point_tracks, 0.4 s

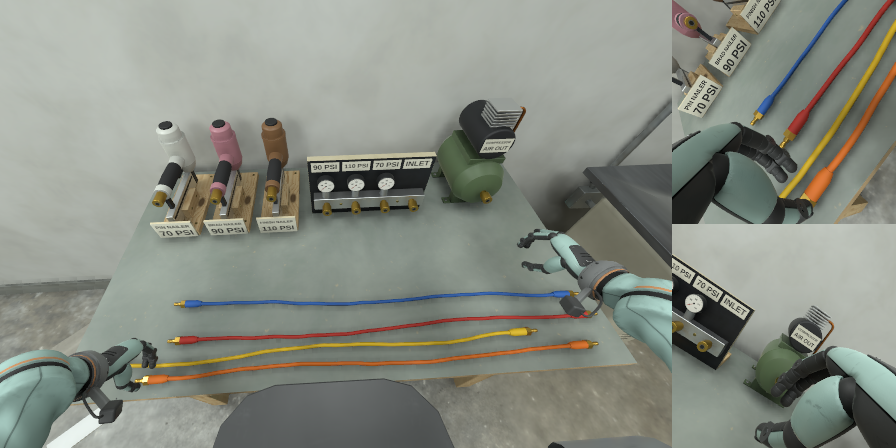R 381 60 554, -23 22 95, 7 -97 24, 26, tips 13 20 105, 20 58 105, 5 59 105. L -364 281 520, -6 78 62, -5 62 -79, 26, tips 13 -20 105, 20 -58 105, 5 -59 105. Base. Head -3 49. Camera 643, 0 -62 -78
0: (592.2, 244.7, 0.440)
1: (526.8, 264.8, 0.549)
2: (524.7, 241.9, 0.560)
3: (0.013, 0.020, 0.105)
4: (0.020, 0.058, 0.105)
5: (0.005, 0.059, 0.105)
10: (113.6, 339.6, 0.446)
11: (133.3, 386.4, 0.502)
12: (148.1, 360.7, 0.538)
13: (0.013, -0.020, 0.105)
14: (0.020, -0.058, 0.105)
15: (0.005, -0.059, 0.105)
base: (0.000, 0.000, 0.000)
head: (-0.053, 0.855)

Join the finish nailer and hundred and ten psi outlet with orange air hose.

0: (607.6, 300.2, 0.458)
1: (576.6, 316.6, 0.558)
2: (568.6, 293.1, 0.574)
10: (113.4, 339.8, 0.446)
11: (133.2, 386.7, 0.502)
12: (148.1, 360.9, 0.538)
14: (0.020, -0.058, 0.106)
head: (-0.051, 0.854)
